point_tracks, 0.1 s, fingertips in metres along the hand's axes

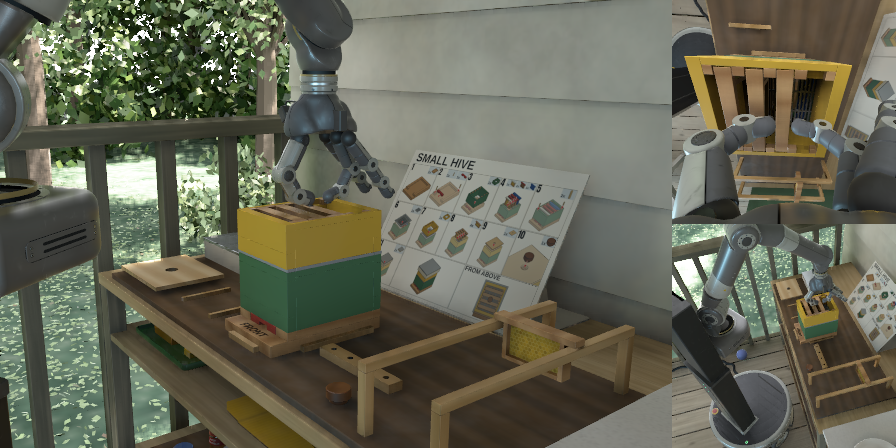R -28 -36 1129, -1 97 23, 80 -13 58, 19, tips 0 -23 158, 30 121 160, 0 20 160, -30 122 160. Base. Camera 445, 0 -97 -23
0: (318.0, 126.9, 1.101)
1: (308.1, 202.2, 1.117)
2: (327.6, 199.5, 1.140)
3 thumb: (0.000, -0.023, 0.158)
4 index: (0.030, 0.121, 0.160)
5 middle: (0.000, 0.020, 0.160)
6 ring: (-0.030, 0.122, 0.160)
base: (0.000, 0.000, 0.000)

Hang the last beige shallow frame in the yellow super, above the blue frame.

0: (322.1, 114.4, 1.091)
1: (312.0, 190.5, 1.107)
2: (331.7, 188.0, 1.129)
4 index: (0.030, 0.124, 0.157)
6 ring: (-0.030, 0.124, 0.158)
